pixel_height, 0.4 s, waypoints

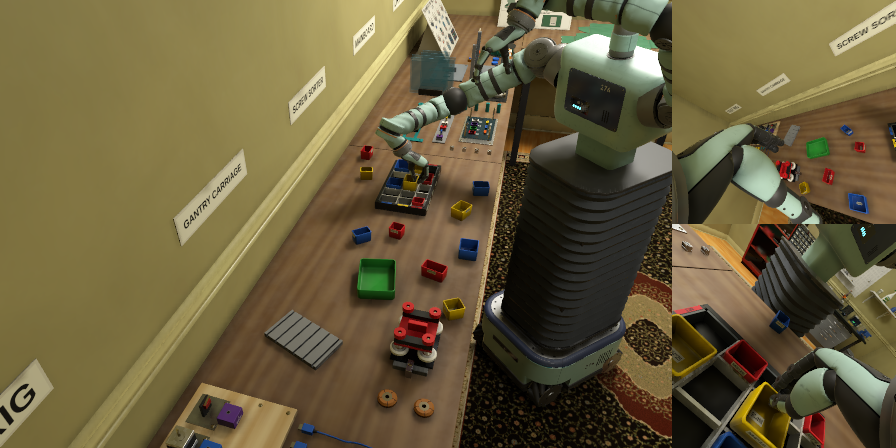R 231 923 1487, 0 100 4, 94 1 -35, 0, tips 12 32 104, 19 43 105, 6 44 105. L 355 471 1223, 1 100 0, 89 0 45, 81, tips 13 10 103, 18 -89 104, 3 -90 105. Base. Camera 985, -3 59 81, 100 4 0

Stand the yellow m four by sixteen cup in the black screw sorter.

R417180058500500500500t500510496i499495498m499496498 L491074514 B500500500
